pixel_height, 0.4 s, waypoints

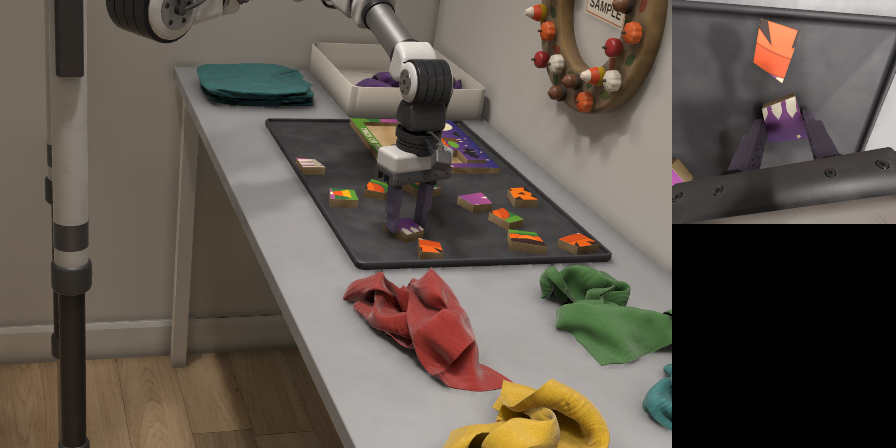R 177 635 1467, 0 100 -1, -84 0 -54, 44. Base. Camera 663, 4 41 91, 99 -11 0

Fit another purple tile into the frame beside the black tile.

R411196061501513500491
